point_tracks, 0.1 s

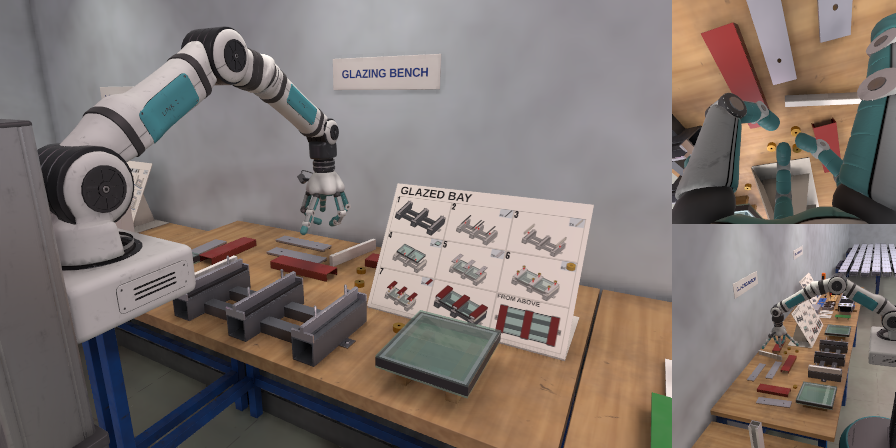R -25 1 1311, 4 96 28, 98 1 -20, 28, tips 0 -22 133, 113 -37 129, 13 18 133, -13 17 133, -113 -36 129. Base. Camera 512, -2 -95 -30
0: (323.8, 180.6, 1.277)
1: (317.6, 223.1, 1.316)
2: (334.5, 223.3, 1.306)
3: (0.000, -0.022, 0.133)
4: (0.113, -0.037, 0.129)
5: (0.013, 0.018, 0.133)
6: (-0.013, 0.017, 0.133)
7: (-0.113, -0.036, 0.129)
base: (0.000, 0.000, 0.000)

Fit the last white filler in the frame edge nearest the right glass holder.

0: (338.4, 185.2, 1.308)
1: (332.4, 225.7, 1.353)
2: (347.2, 227.7, 1.331)
7: (-0.113, -0.036, 0.130)
